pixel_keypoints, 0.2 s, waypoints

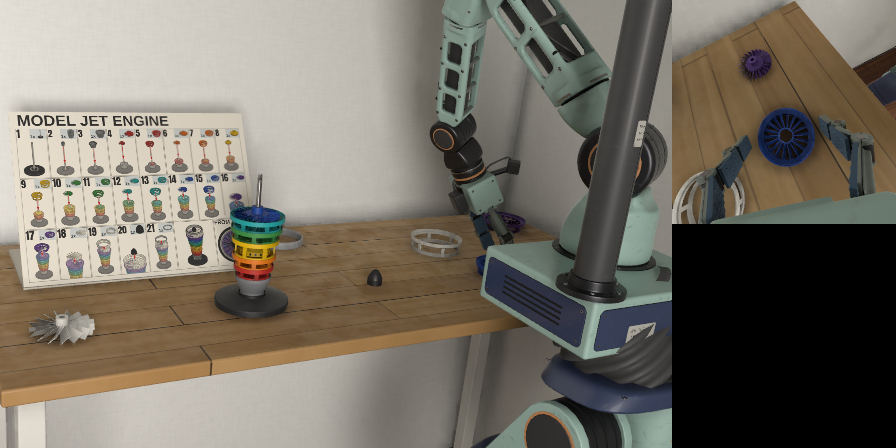R 327 59 1594, 40 83 40, 26 32 -91, 112. Base. Camera 1300, 10 -95 -30

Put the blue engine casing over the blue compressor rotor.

R642476502647534502677569502 B500500500
